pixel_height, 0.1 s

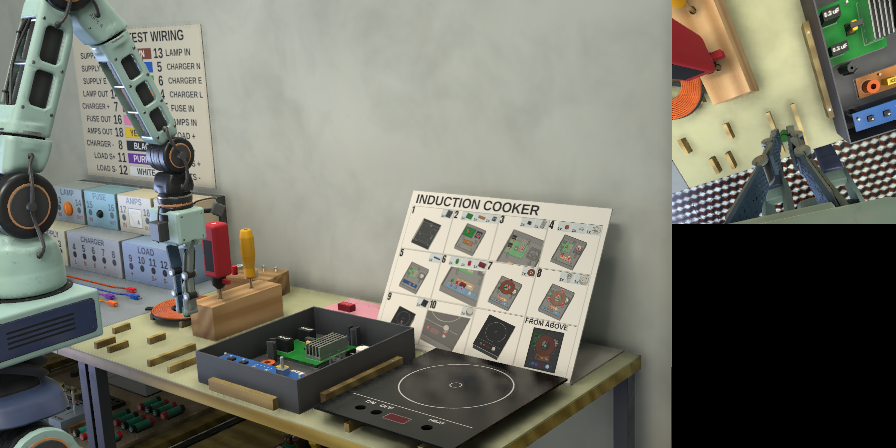R -314 505 1720, 0 100 1, 69 0 -73, 12. Base. Camera 613, -1 21 98, 100 7 0

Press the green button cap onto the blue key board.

R199310104499497500495
